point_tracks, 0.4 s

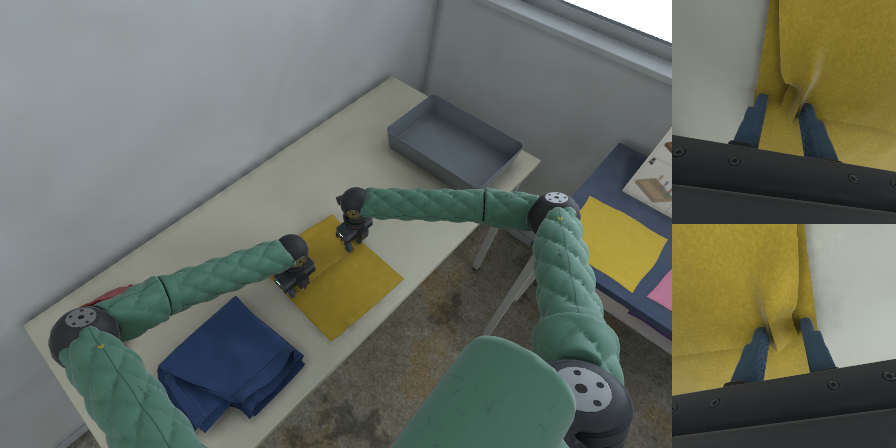R 55 64 1436, 0 59 81, 73 -55 40, 35. L -114 192 1343, 1 59 81, 73 -55 39, 35. Base. Camera 1219, -1 -59 -81
0: (353.8, 220.7, 1.339)
1: (346.2, 248.2, 1.425)
2: (358.8, 238.2, 1.447)
10: (293.2, 267.4, 1.246)
11: (303.6, 282.4, 1.354)
12: (289.3, 293.8, 1.333)
base: (0.000, 0.000, 0.000)

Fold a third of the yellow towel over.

0: (355.2, 219.7, 1.341)
1: (346.7, 247.8, 1.426)
2: (360.9, 236.7, 1.451)
10: (291.8, 268.6, 1.245)
11: (303.2, 282.8, 1.354)
12: (287.0, 295.7, 1.330)
